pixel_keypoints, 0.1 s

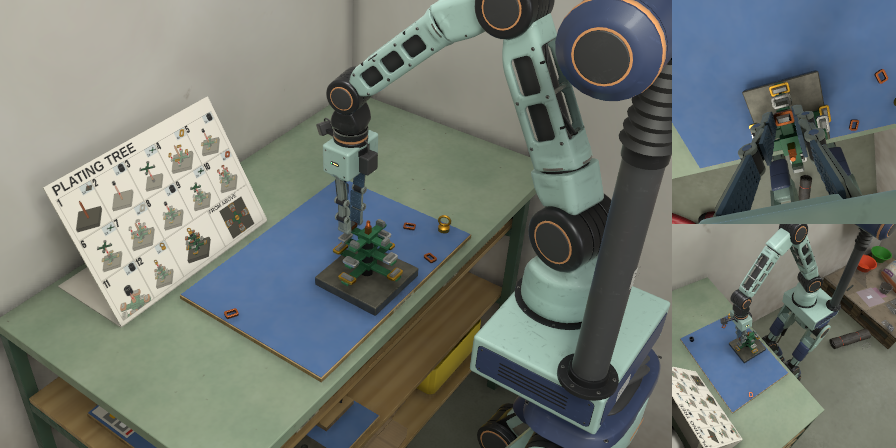R 28 -11 1653, 1 79 61, 61 -49 62, 25. Base. Camera 1156, 0 -79 -61

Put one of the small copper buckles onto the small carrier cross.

R514414500508498501519483499 B500500500
